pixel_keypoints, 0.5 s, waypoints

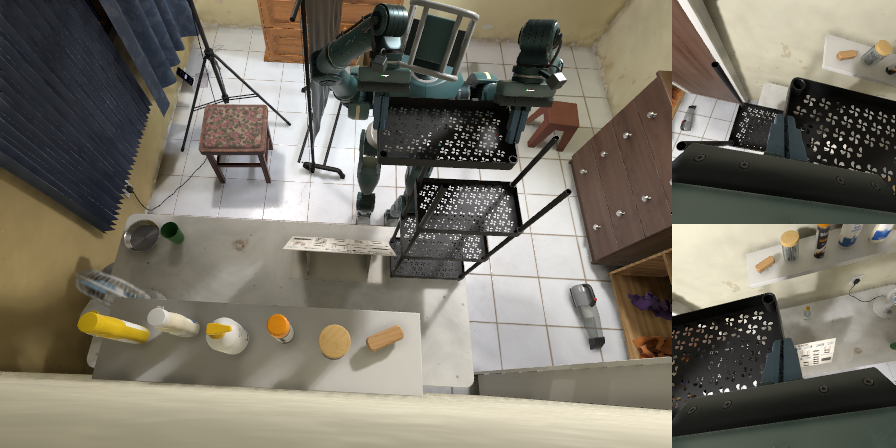R 99 -230 868, -5 89 46, -100 -5 -1, 2. L 406 -198 865, -4 89 46, -100 -4 0, 3. Base. Camera 1582, 2 -39 -92

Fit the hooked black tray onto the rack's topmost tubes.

R547267501545351501538350501 L688288500671370500678370500 B494548500
